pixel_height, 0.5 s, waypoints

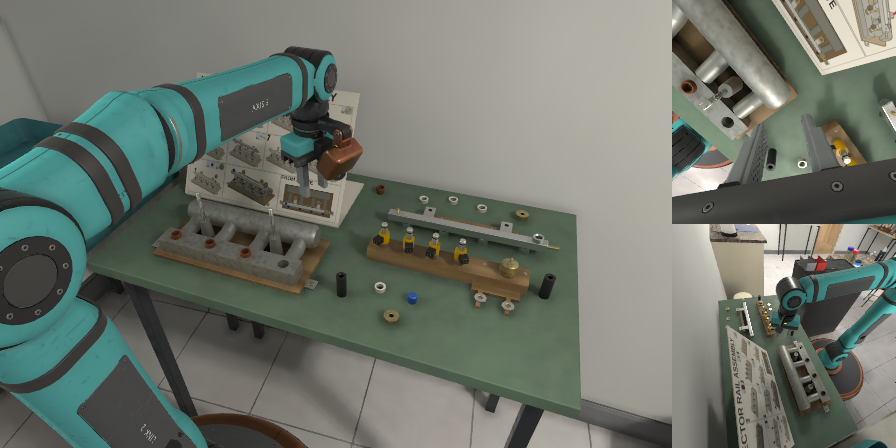R -58 511 762, -1 100 -1, 72 1 69, 36. Camera 671, -2 62 78, 100 3 0

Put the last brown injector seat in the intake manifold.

R395178114500463499500
